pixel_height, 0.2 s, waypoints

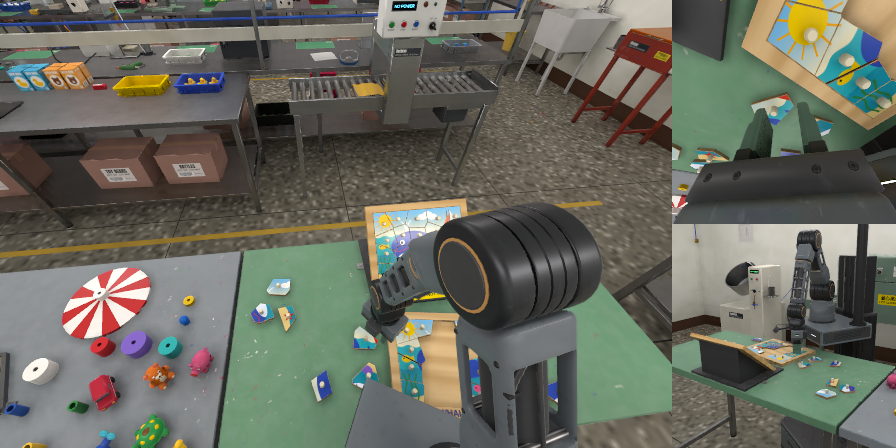R 113 699 279, 0 100 0, 68 0 -74, 34. Base. Camera 775, 0 74 68, 100 0 0

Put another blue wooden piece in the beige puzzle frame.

R370327069499484500500 B500500500
